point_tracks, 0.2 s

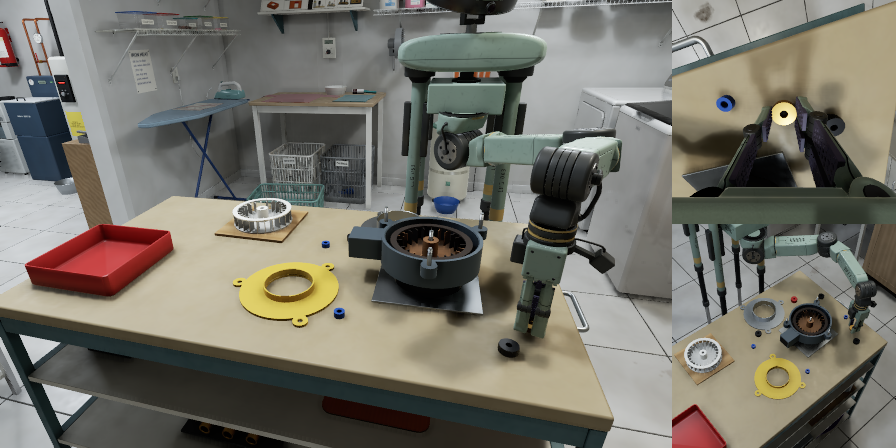R 323 153 658, 3 91 42, -52 38 -77, 29. Base. Camera 456, -3 -91 -42
0: (545.3, 252.1, 0.607)
1: (533.4, 308.0, 0.676)
2: (529.1, 324.4, 0.639)
base: (0.000, 0.000, 0.000)

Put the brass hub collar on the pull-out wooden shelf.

0: (543.9, 257.9, 0.612)
1: (531.8, 314.5, 0.677)
2: (528.4, 327.8, 0.647)
